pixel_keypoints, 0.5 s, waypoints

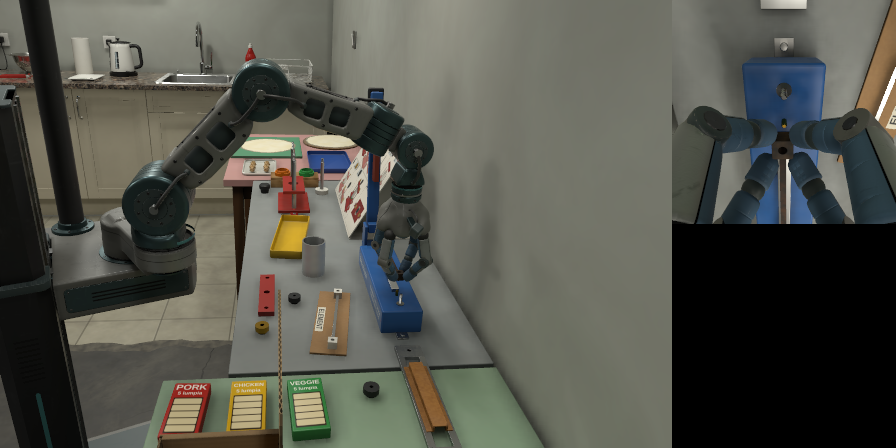R 129 95 1077, -4 91 41, -77 -28 57, 21, tips 0 -21 155, 20 0 156, 0 19 156, -20 0 156. Base. Camera 608, 3 -92 -39

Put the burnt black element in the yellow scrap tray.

R501423606504501605495496597t500503499i492500496m500493497r509500496 B500500500
